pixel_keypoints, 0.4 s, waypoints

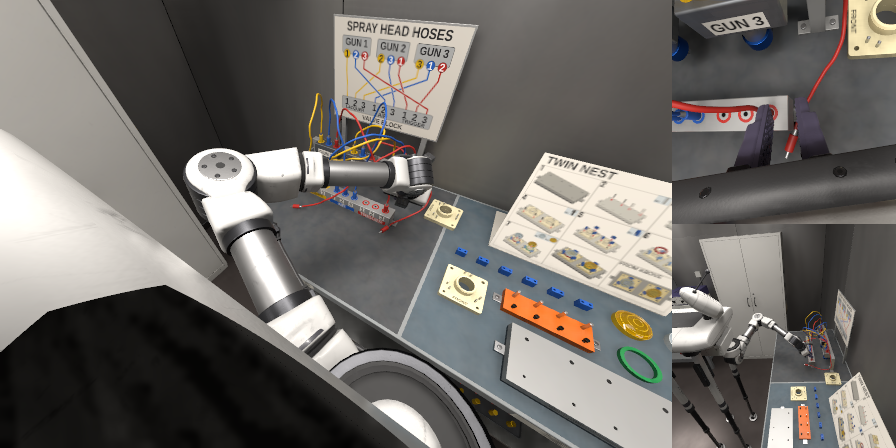R 202 -80 689, 16 9 98, 92 36 -18, 22. Base. Camera 596, 0 -67 -75

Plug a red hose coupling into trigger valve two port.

R549454543543481524554492509
